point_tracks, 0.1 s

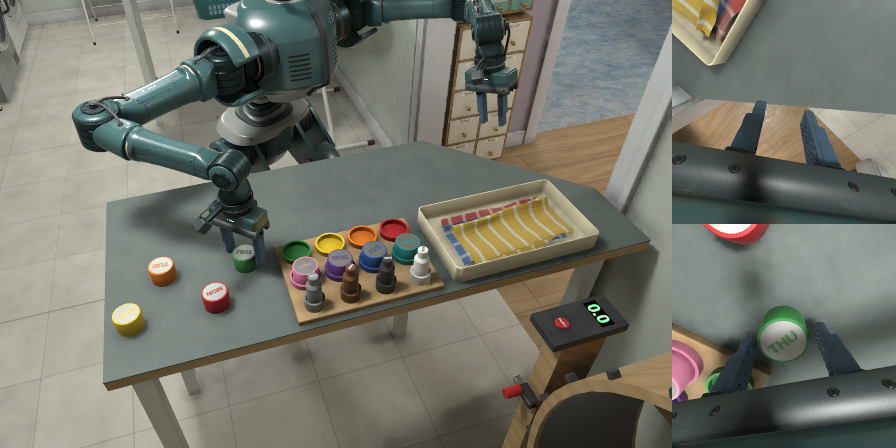R -189 58 1115, 2 75 67, -89 -30 36, 63. L 373 -250 1276, 20 83 52, -69 -26 68, 39. Base. Camera 822, -2 -74 -67
0: (236.0, 206.7, 1.035)
1: (261.0, 257.3, 1.100)
2: (227.8, 244.7, 1.130)
10: (489.5, 68.4, 1.213)
11: (481.1, 116.4, 1.295)
12: (503.1, 119.5, 1.256)
base: (0.000, 0.000, 0.000)

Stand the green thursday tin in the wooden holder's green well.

0: (236.2, 207.6, 1.037)
1: (261.1, 258.2, 1.102)
2: (228.0, 245.5, 1.132)
10: (489.5, 68.4, 1.213)
11: (481.1, 116.4, 1.295)
12: (503.2, 119.5, 1.256)
